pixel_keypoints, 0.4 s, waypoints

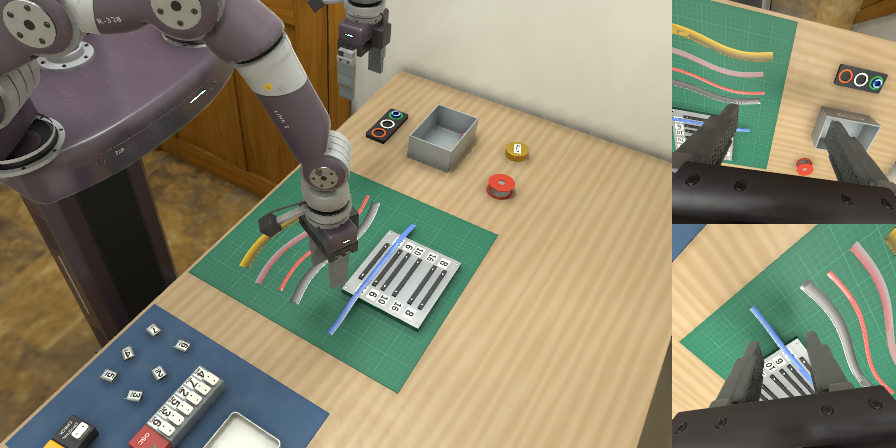R -12 70 944, 0 69 72, -51 -62 59, 47. L 48 -269 1086, 0 69 72, 53 -61 59, 94. Base. Camera 842, 0 -69 -72

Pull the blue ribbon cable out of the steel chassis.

R502547525517630532487606514 B500500500
